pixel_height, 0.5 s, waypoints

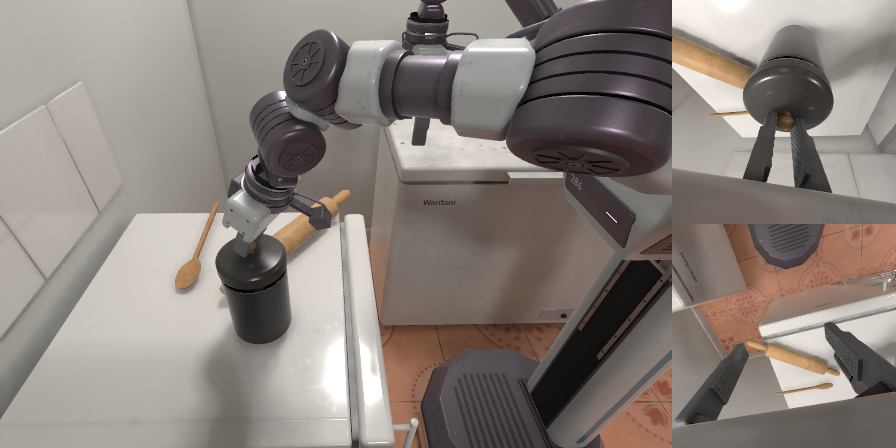R 142 272 632, 0 100 0, 3 0 -100, 104. L -135 384 420, -36 91 18, -43 0 -90, 20. Camera 563, 1 63 78, 100 -1 0

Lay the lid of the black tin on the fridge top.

R412123291500500500500 L249251195500509500480
